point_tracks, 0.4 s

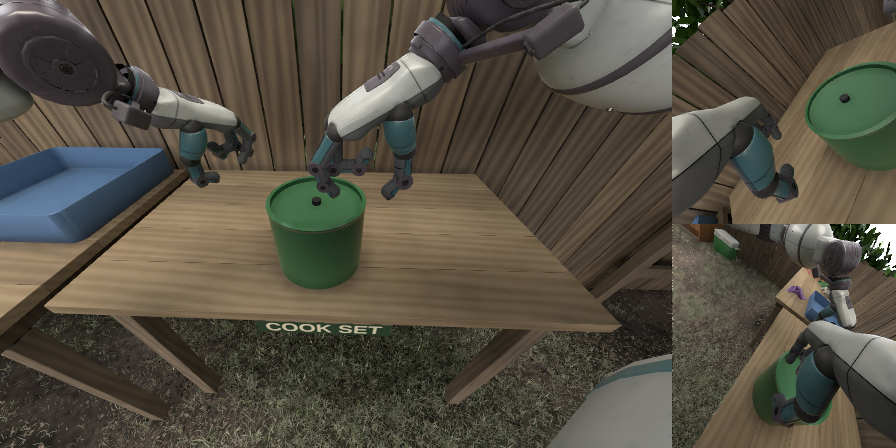R 37 -48 336, 0 74 67, -100 -2 2, 38, tips 22 18 143, 22 98 144, 9 54 93. L -217 -109 456, -5 60 80, -55 65 -53, 31, tips 24 -23 136, 24 -94 137, 9 -54 93. Base. Head -28 39. Camera 440, 0 -78 -63
0: (366.9, 102.7, 0.256)
1: (378.9, 191.2, 0.335)
2: (340.1, 190.6, 0.337)
3: (0.022, 0.018, 0.143)
4: (0.022, 0.098, 0.144)
5: (0.009, 0.054, 0.093)
10: (203.7, 110.6, 0.361)
11: (218.0, 176.4, 0.443)
12: (237.9, 163.3, 0.470)
13: (0.024, -0.023, 0.136)
14: (0.024, -0.094, 0.137)
15: (0.009, -0.054, 0.093)
base: (0.000, 0.000, 0.000)
head: (-0.490, 0.684)

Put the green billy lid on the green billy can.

done
